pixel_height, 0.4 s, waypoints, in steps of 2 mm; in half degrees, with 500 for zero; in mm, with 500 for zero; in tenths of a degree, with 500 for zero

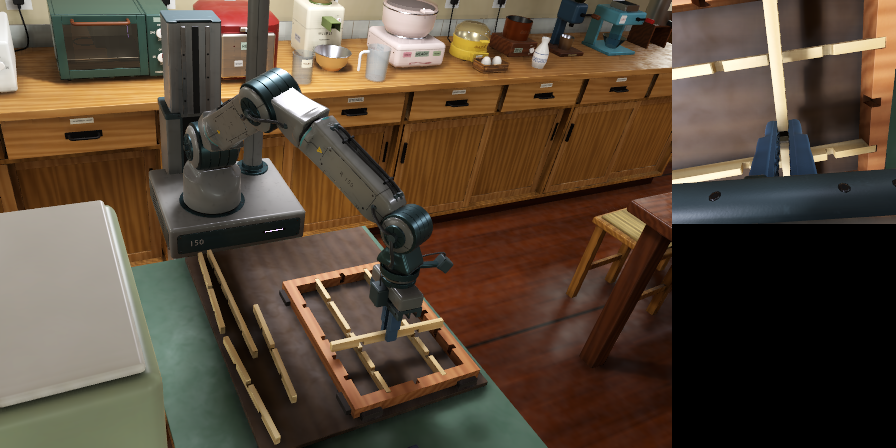R 188 763 777, 3 100 -8, 38 -9 -92, 8. Base. Camera 1627, 7 56 82, 99 -12 0

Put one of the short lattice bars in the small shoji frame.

R390332430498495499492 B500500500
